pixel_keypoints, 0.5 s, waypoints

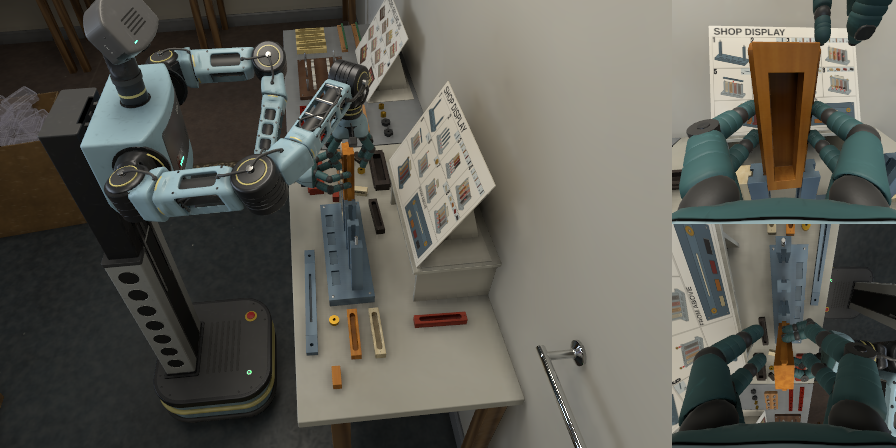R 34 -157 1235, 4 68 73, -100 9 -3, 42, tips 19 -29 131, 19 29 131, -19 29 131, -19 -29 131. L 27 -140 1343, 100 -2 -3, 0 74 -67, 52, tips 18 34 130, 19 -34 131, -19 -33 131, -19 34 131. Base. Camera 1180, -4 -68 -73

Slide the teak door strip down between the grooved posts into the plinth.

R509327545524384542497388542t500500500i500500500m500500500r500500500 L464421500509430504509408497t500475494i500540484m500540483r500461485 B500500500
